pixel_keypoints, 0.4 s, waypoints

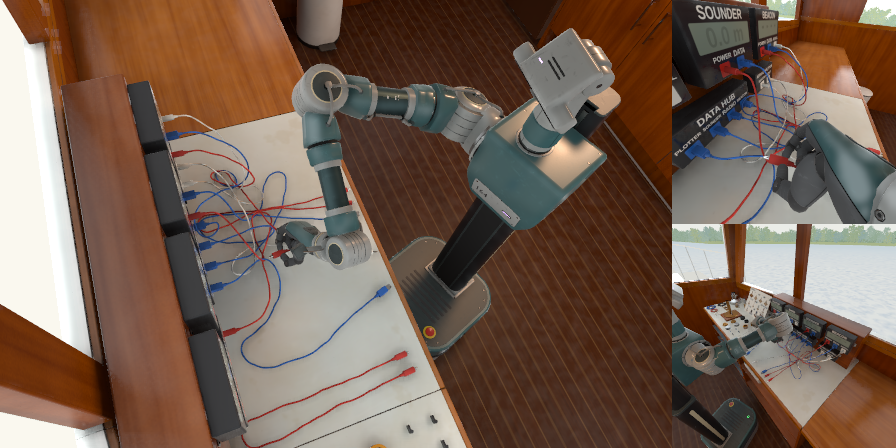R -130 70 1141, -54 54 64, -36 -84 40, 2, tips 18 34 107, 19 57 108, 7 45 62, -10 43 56, -22 42 51. Base. Camera 1985, 8 -46 -89

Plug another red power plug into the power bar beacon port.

R471505498446549500444541497t500504498i501495498m500500500r500499500l501499501 B536592498
